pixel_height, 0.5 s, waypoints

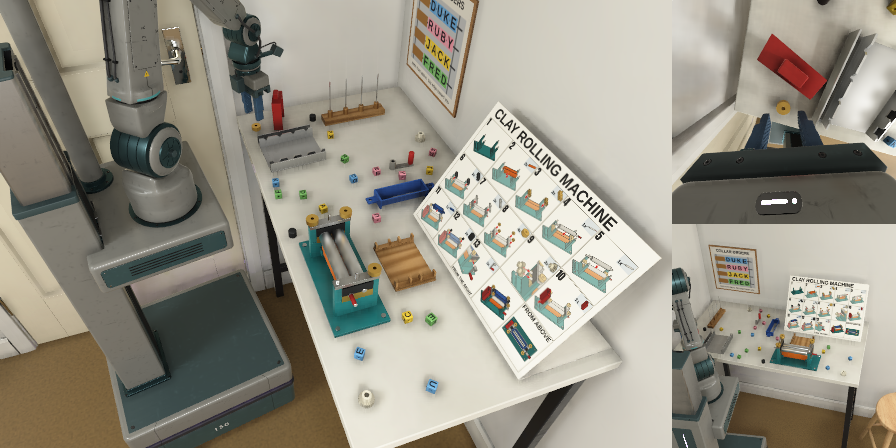R -216 736 1129, 0 100 0, 67 0 -74, 39. Camera 796, 0 72 70, 100 0 0

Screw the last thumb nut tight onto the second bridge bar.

R255124016500499501500
